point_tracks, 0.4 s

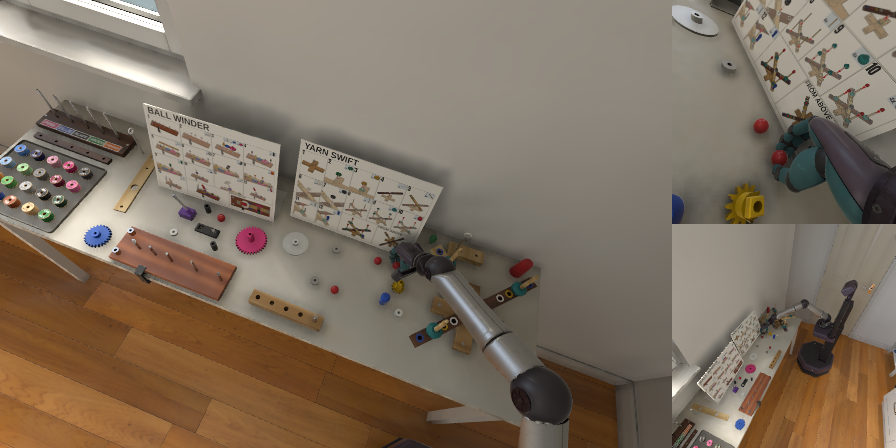R 199 132 1154, -10 50 86, -31 -84 45, 18, tips 15 32 124, 24 65 125, 6 63 125, -10 40 59, -21 40 53. Base. Camera 1058, 10 -50 -86
0: (407.0, 247.5, 1.051)
1: (399.0, 269.1, 1.145)
2: (394.6, 258.8, 1.162)
3: (0.015, 0.032, 0.124)
4: (0.024, 0.065, 0.125)
5: (0.006, 0.063, 0.125)
6: (-0.010, 0.040, 0.059)
7: (-0.021, 0.040, 0.053)
base: (0.000, 0.000, 0.000)

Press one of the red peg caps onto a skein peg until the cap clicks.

0: (409.9, 242.8, 1.025)
1: (400.6, 263.2, 1.123)
2: (397.8, 256.9, 1.133)
3: (0.016, 0.044, 0.120)
4: (0.023, 0.058, 0.123)
5: (0.006, 0.058, 0.123)
6: (-0.010, 0.041, 0.057)
7: (-0.021, 0.041, 0.052)
